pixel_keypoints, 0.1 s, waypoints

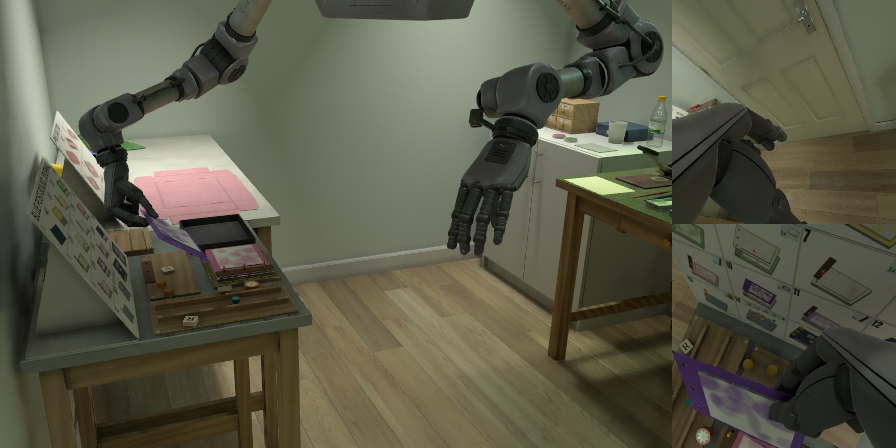R -397 -15 1383, 83 55 12, -55 83 -1, 0, tips 15 40 124, 21 54 126, 5 53 126, -12 43 56, -28 40 51. L 210 11 952, 0 94 33, 63 -26 73, 96, tips 15 12 123, 26 -105 124, 5 -106 125, -16 -106 122, -40 -102 103. Base. Camera 595, 0 -94 -33

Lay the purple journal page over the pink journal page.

R289459543340487538337498541t503526489i499484493m500489495r500499500l500500500 L647391500 B500500500
